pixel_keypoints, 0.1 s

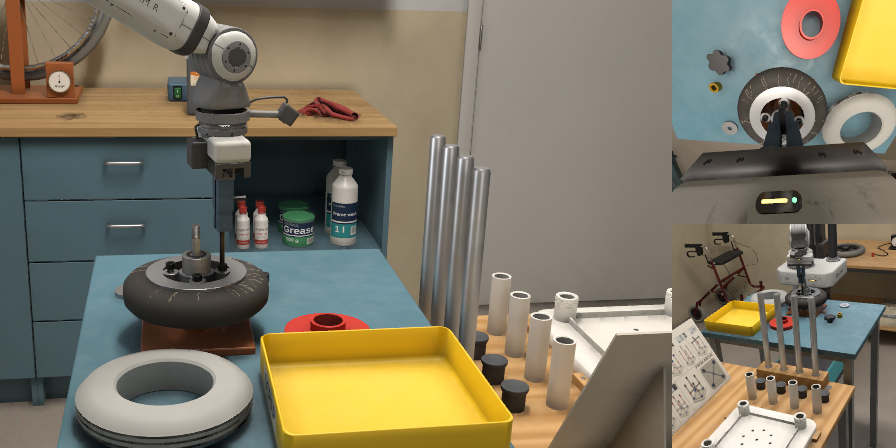R -152 -4 1217, -4 95 30, 35 30 -89, 5. Base. Camera 534, 4 -95 -30

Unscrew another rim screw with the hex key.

R387360499388488497385495500
